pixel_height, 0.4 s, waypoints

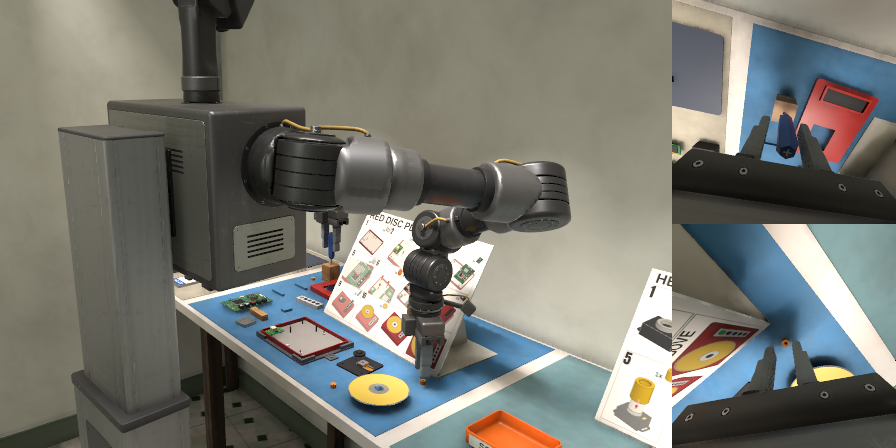R 180 586 1106, 0 100 0, 14 0 -99, 24. L -12 512 1725, 0 100 0, 62 0 -78, 40. Base. Camera 622, 0 25 97, 100 -1 0

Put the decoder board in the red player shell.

R422366037 L323224180500514501498
